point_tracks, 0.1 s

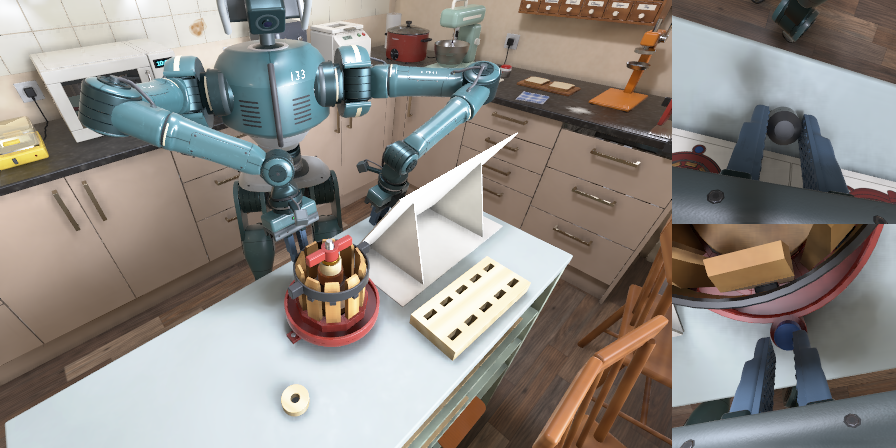R -81 69 769, 15 86 49, -76 42 -50, 16. L 114 -17 938, -16 64 75, 72 -44 53, 25. Base. Camera 617, -2 -78 -63
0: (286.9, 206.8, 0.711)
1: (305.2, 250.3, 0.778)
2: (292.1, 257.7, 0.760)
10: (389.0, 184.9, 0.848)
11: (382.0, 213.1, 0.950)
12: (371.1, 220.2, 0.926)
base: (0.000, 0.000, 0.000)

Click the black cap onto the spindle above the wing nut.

0: (282.1, 194.8, 0.733)
1: (305.3, 234.1, 0.813)
2: (279.9, 247.8, 0.777)
10: (385.2, 175.4, 0.794)
11: (376.4, 208.1, 0.890)
12: (370.6, 210.9, 0.881)
